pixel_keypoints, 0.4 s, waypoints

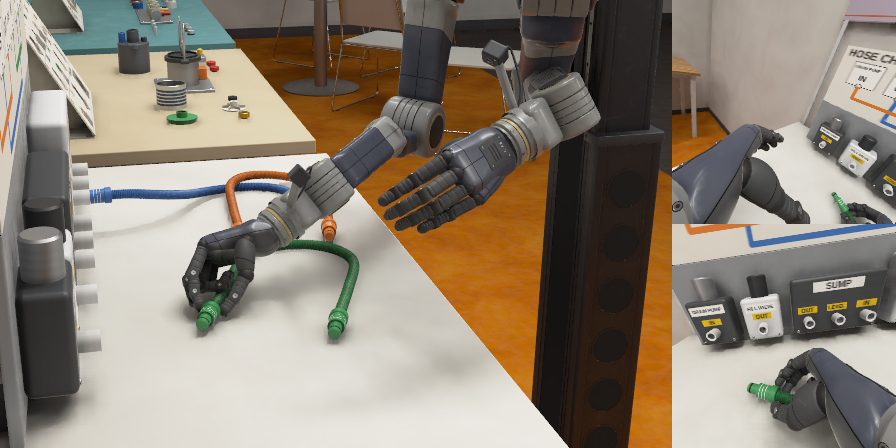R -166 106 1434, -18 89 -42, -98 -18 6, 18, tips 15 28 124, 24 62 125, 6 59 125, -10 40 66, -21 40 59. L 76 -36 1277, -82 47 32, 25 -20 95, 96, tips 15 12 123, 21 -106 124, 4 -106 125, -13 -107 122, -28 -104 102. Base. Camera 609, 0 -94 -34

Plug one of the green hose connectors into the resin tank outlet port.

R397501501388623500364616500t500499500i500502500m500492500r500500499l500499501 L650381500572442500553469500 B500500500
